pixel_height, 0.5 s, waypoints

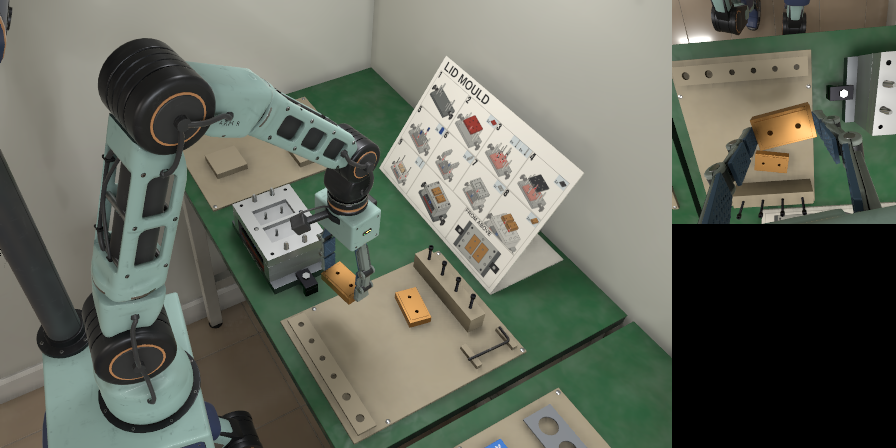R 26 915 733, 0 100 0, -64 0 77, 76. Base. Camera 1059, 1 73 68, 100 -1 0

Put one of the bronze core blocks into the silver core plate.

R314239145501435501486 B500500500
